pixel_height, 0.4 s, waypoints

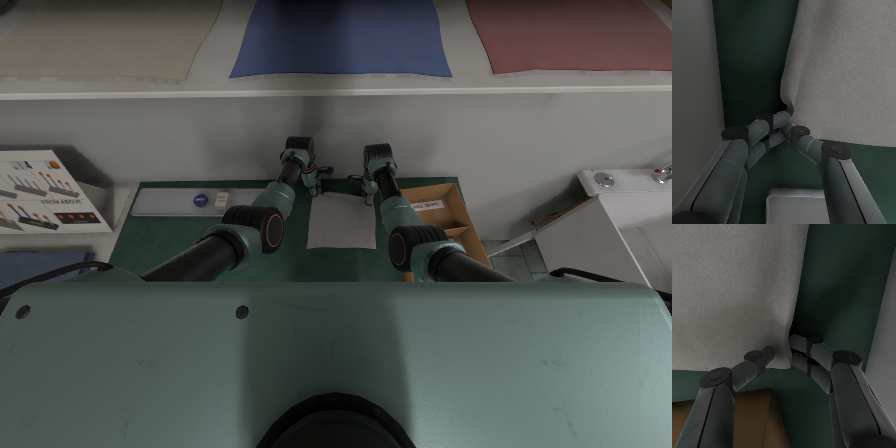R 120 752 447, 0 100 0, -1 0 100, 15, tips 0 -18 145, 12 14 147, -12 15 147. L -77 745 472, 12 99 1, 0 1 -100, 0, tips 0 4 145, 12 -2 146, -12 -6 147. Base. Head 0 66. Camera 770, 0 91 41, 100 0 0

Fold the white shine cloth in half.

R366198015500500500493t500498500i500490500m500491500 L315190024t500476484i500520488m500521490 B500500500
